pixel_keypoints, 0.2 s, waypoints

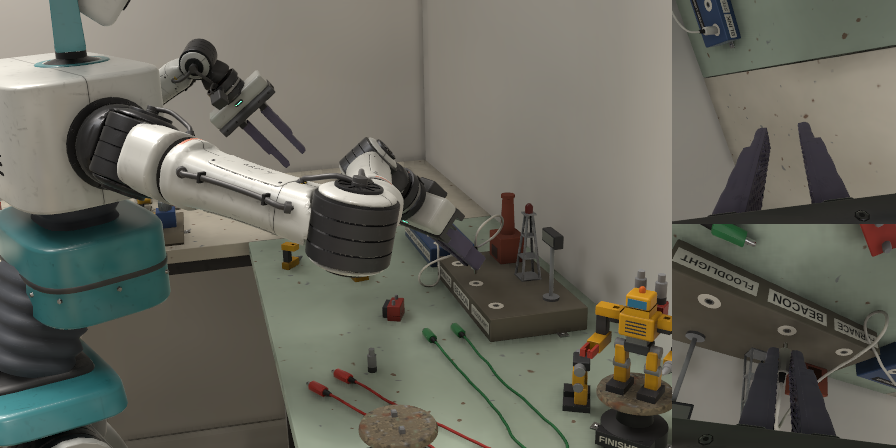R 204 51 1292, 63 50 60, -56 -25 79, 12. L -88 -139 1683, 65 65 39, -74 65 16, 31. Base. Camera 1348, -5 -95 -31

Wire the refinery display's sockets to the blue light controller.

R588490500637552504627546497 L413331500 B500500500
